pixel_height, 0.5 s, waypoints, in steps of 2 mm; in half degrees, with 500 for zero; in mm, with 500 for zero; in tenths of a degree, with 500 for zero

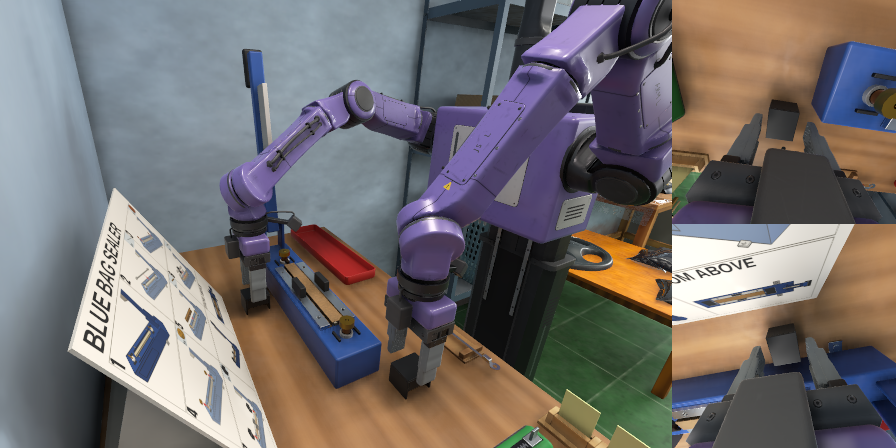R -157 380 595, 0 100 0, -47 0 88, 60. L 126 380 404, 0 100 0, -47 0 88, 60. Base. Camera 1231, 1 37 93, 100 -3 0

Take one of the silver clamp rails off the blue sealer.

R282243455500599500474 L360290455500594500462 B500500500
